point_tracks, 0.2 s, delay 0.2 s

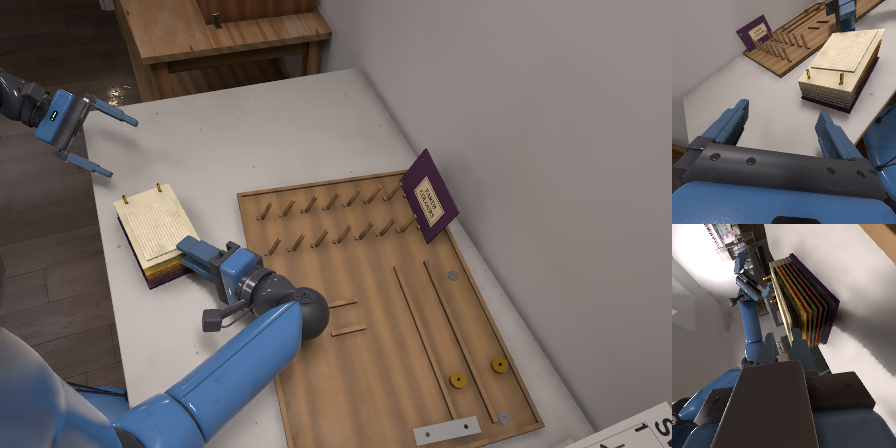R -234 46 771, -84 -37 40, 1 72 69, 25. L -399 -142 879, 86 42 28, -41 91 -9, 94. Base. Camera 758, 11 -57 -81
0: (246.7, 282.7, 0.724)
1: (186.3, 241.8, 0.756)
2: (192.3, 260.7, 0.787)
10: (49.6, 113.9, 0.846)
11: (102.8, 173.4, 0.874)
12: (131.0, 117.9, 0.885)
base: (0.000, 0.000, 0.000)

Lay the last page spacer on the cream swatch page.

0: (279.0, 311.5, 0.683)
1: (221.8, 271.9, 0.741)
2: (228.9, 293.5, 0.765)
10: (49.6, 113.9, 0.846)
11: (102.9, 173.4, 0.874)
12: (131.0, 117.9, 0.885)
